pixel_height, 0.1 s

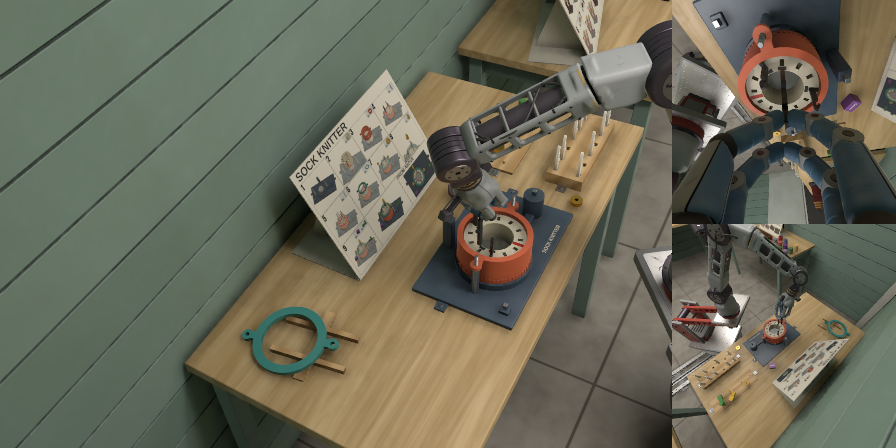R 191 1113 1079, 32 89 34, -69 -3 72, 0, tips 18 -6 146, 18 10 146, -18 4 145, -18 -5 145. Camera 1335, -7 72 69, 99 10 0

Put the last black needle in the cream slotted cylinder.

R485212203500500501500t500523486i500465478m500469479r500530480
